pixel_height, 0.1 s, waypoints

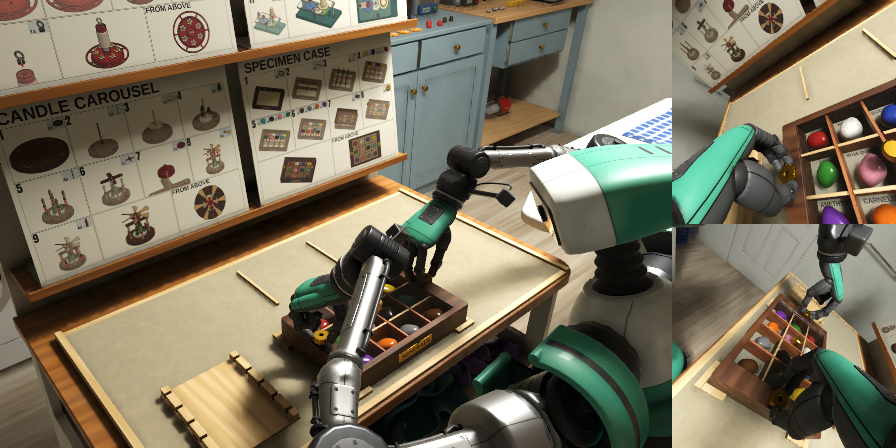R 173 637 913, 0 100 1, -76 0 -65, 19, tips 15 30 124, 24 64 125, 6 64 125, -10 40 62, -21 39 56. L -17 638 746, 1 100 -2, 86 -2 -51, 18, tips 16 -31 123, 23 -64 125, 5 -64 124, -10 -40 63, -21 -39 57. Base. Camera 709, 0 50 87, 100 -1 0

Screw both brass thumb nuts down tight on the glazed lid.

R425273073500553500485t501515496i499493498m500493498r500500497l501500498 L321332071501555500485t501474490i498514495m500512494r500500498l501499498 B501500500
